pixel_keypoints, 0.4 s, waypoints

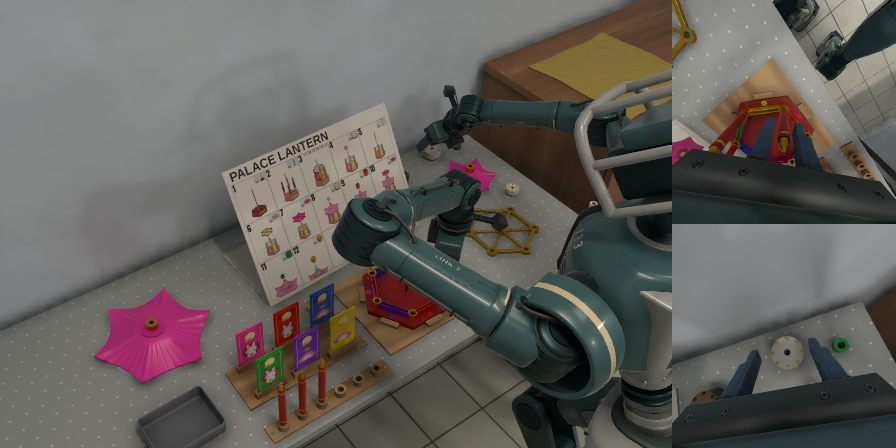R 250 -210 1897, -30 25 92, 88 -31 37, 66. L 221 90 1471, -1 73 68, -27 65 -71, 26. Base. Camera 1175, 2 -73 -68

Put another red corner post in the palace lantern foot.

R616352500 L618484486
